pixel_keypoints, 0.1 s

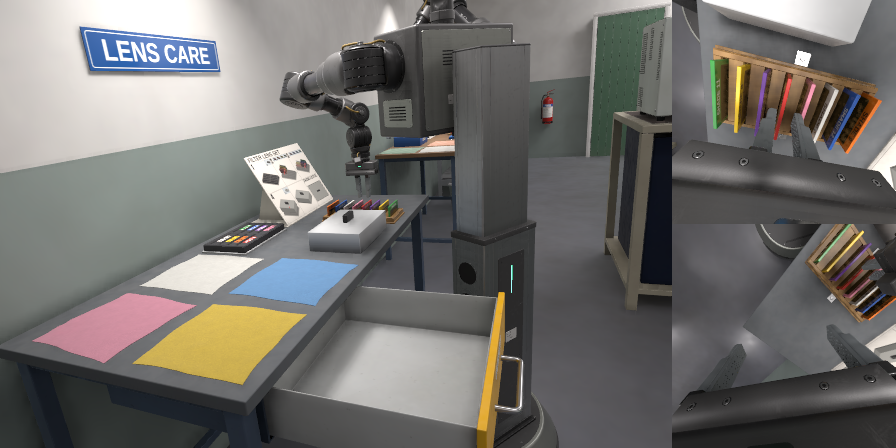R 252 -351 1712, 11 95 28, -85 23 -47, 110. L 104 -111 1624, 11 96 27, -91 -1 41, 22. Base. Camera 1288, -10 -96 -28

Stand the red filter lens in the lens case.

R561317500 L525408501523455502533455502 B500500500
